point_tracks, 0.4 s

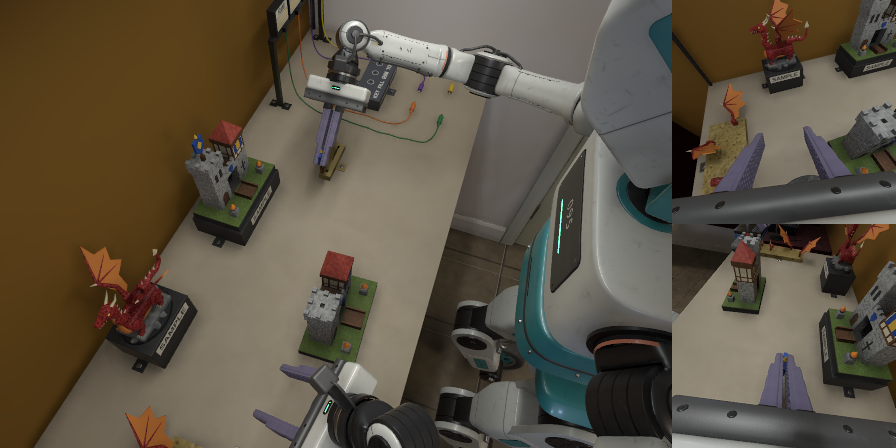R -32 -140 994, -25 94 22, -94 -29 18, 5. L -89 257 691, -62 10 78, 47 -74 47, 64. Base. Camera 1715, 0 -54 -84
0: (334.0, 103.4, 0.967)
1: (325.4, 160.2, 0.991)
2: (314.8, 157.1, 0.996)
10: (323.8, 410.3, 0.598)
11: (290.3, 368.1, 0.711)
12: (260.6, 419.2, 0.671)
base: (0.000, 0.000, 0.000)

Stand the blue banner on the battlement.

0: (327.4, 124.3, 0.890)
1: (317.7, 185.1, 0.914)
2: (308.3, 182.5, 0.917)
10: (323.7, 410.4, 0.598)
11: (290.2, 368.1, 0.711)
12: (260.6, 419.2, 0.672)
